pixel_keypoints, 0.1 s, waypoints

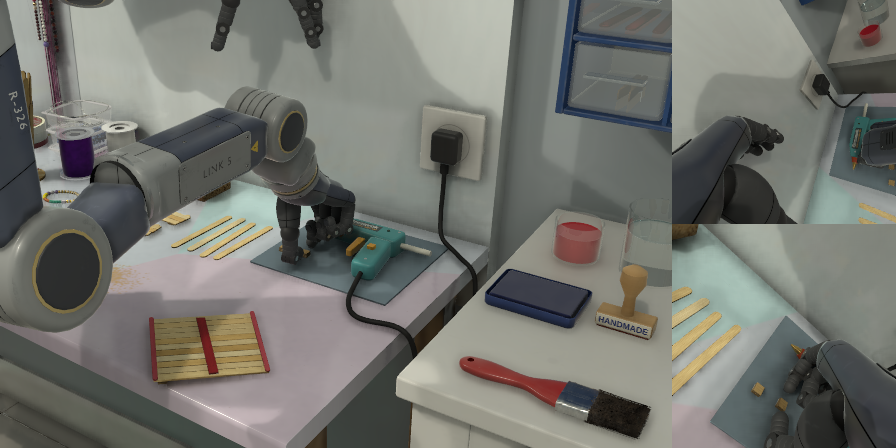R -36 40 1027, -1 90 43, 45 -38 81, 11, tips 18 29 106, 18 65 108, 6 44 74, -10 40 66, -21 39 60. L -85 -226 1012, -1 90 43, -97 9 -21, 96, tips 15 12 123, 21 -106 124, 4 -106 125, -13 -107 122, -28 -104 102. Camera 1199, 1 -90 -43

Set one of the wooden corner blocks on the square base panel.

R468418502463561501476542504t500500500i500499500m500500499r500500500l500501499 L427106499383227500476221500
